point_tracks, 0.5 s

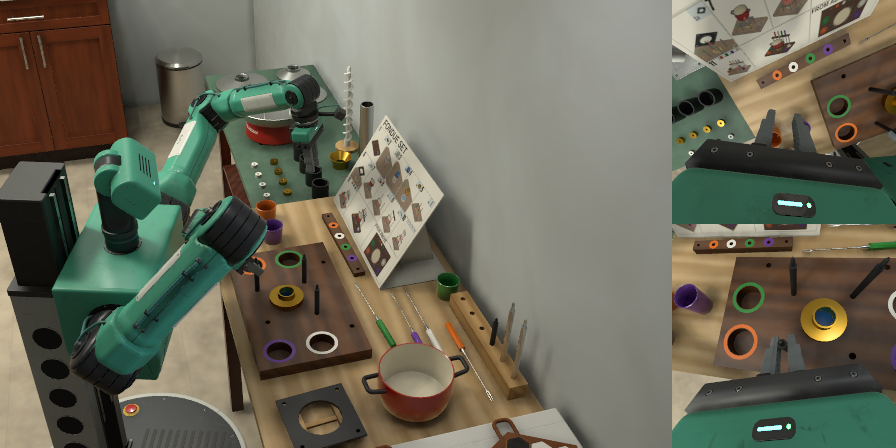R -193 108 1923, 51 47 72, 52 50 -69, 11. L -62 -157 2094, 11 83 54, -30 55 -78, 26. Base. Camera 1309, 2 -81 -58
0: (225.0, 245.5, 1.837)
1: (252.4, 264.3, 1.934)
2: (258.1, 271.2, 1.912)
10: (305.5, 122.5, 2.028)
11: (308.8, 167.7, 2.076)
12: (314.4, 159.1, 2.112)
base: (0.000, 0.000, 0.000)

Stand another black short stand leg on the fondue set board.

0: (225.5, 249.9, 1.844)
1: (253.8, 269.5, 1.937)
2: (257.5, 274.0, 1.923)
10: (305.6, 122.5, 2.028)
11: (308.8, 167.7, 2.076)
12: (314.4, 159.2, 2.112)
